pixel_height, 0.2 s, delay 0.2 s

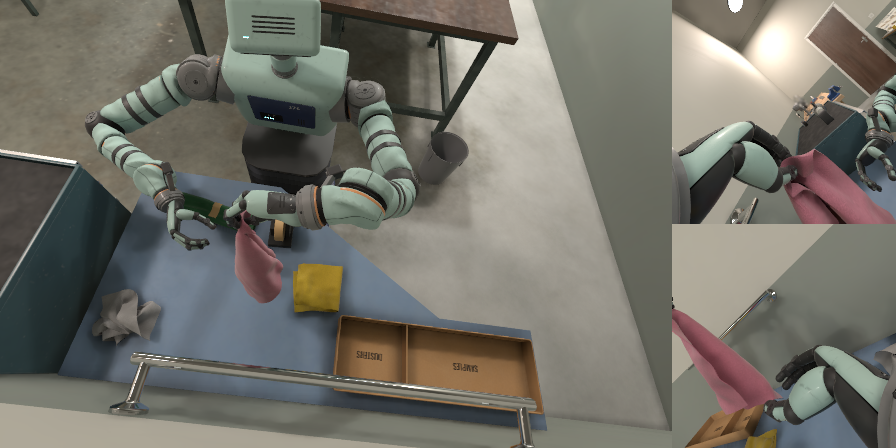R -223 670 283, 96 9 -25, -26 1 -97, 26, tips 13 20 104, 18 59 105, 3 58 105. L -99 457 218, -54 84 -3, 84 54 5, 0, tips 13 -34 103, 17 -47 104, 4 -48 104. Base. Camera 875, 10 90 43, 99 -11 0

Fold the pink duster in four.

R206233205500500500501t500499501i500500500m500501501 L242220418500500500501t501492497i500505498m500502499 B500500500
